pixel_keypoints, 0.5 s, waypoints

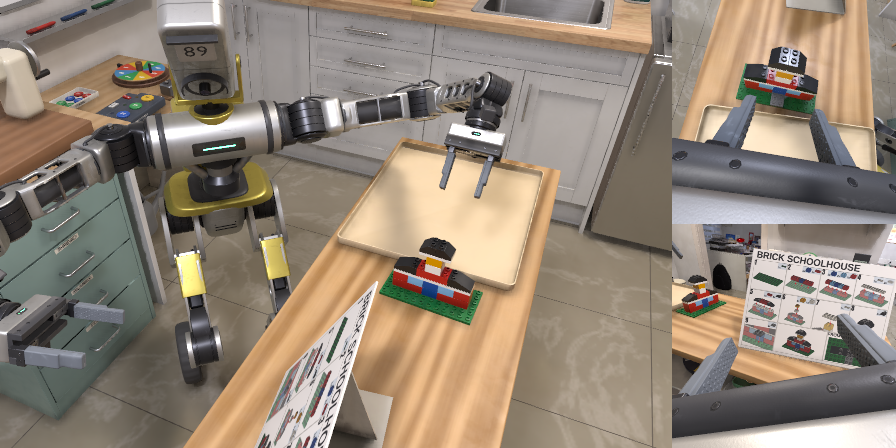R -334 158 780, 99 12 -3, -7 32 -95, 110. L 249 -73 1112, -32 94 -7, -89 -28 35, 60. Base. Camera 818, 1 -79 -61

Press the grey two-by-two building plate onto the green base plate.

done
